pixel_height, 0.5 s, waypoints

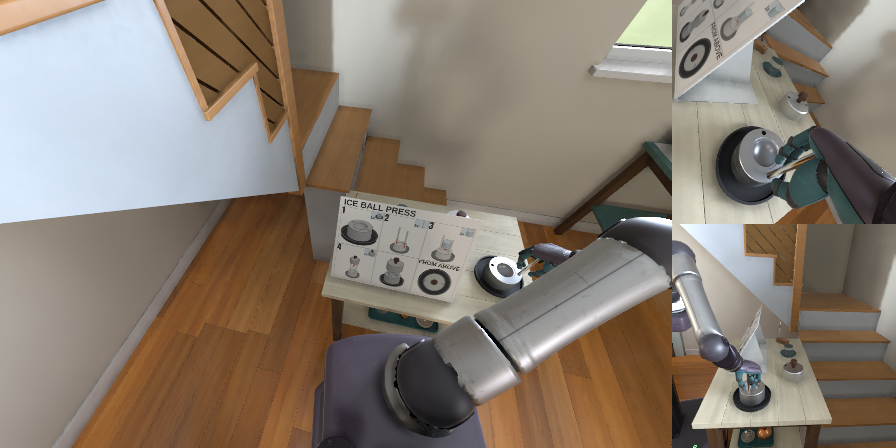R 616 739 374, 0 100 0, -49 0 87, 19, tips 15 30 124, 24 63 126, 6 63 126, -10 40 66, -21 39 59. Base. Camera 841, 0 80 60, 100 0 0

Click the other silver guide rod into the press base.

R535261148500500500514t500493500i500507500m500507500r500500500l500500501 B500500500
